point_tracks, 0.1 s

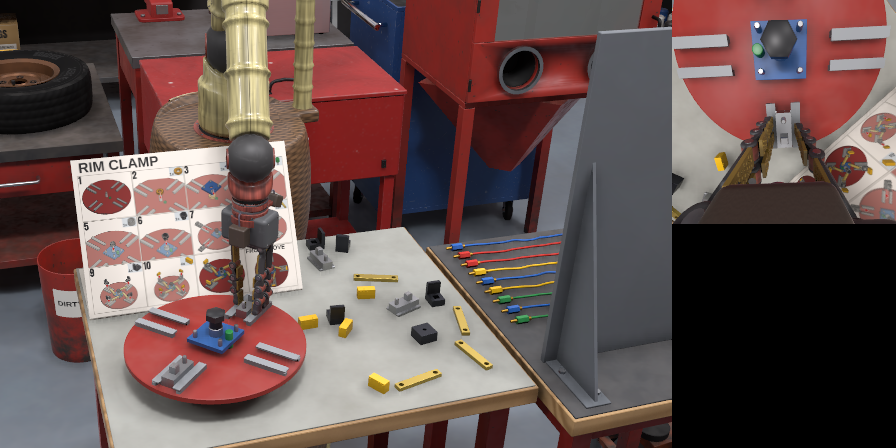R -158 132 1771, -5 88 48, -90 -25 37, 34. Base. Camera 1041, 4 -88 -47
0: (248.9, 238.3, 1.714)
1: (261.2, 299.7, 1.761)
2: (235.9, 291.5, 1.781)
base: (0.000, 0.000, 0.000)

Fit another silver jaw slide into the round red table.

0: (249.3, 232.7, 1.709)
1: (262.1, 294.3, 1.756)
2: (236.5, 286.7, 1.775)
